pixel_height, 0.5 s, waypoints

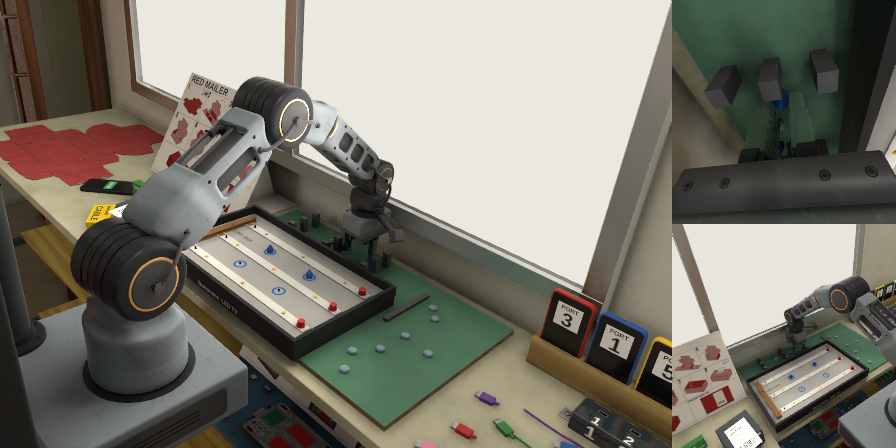R 101 656 1111, 0 100 0, -72 0 -70, 13. Base. Camera 698, 3 47 88, 100 -6 0

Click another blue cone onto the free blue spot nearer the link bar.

R320239082500500500487 B500500500
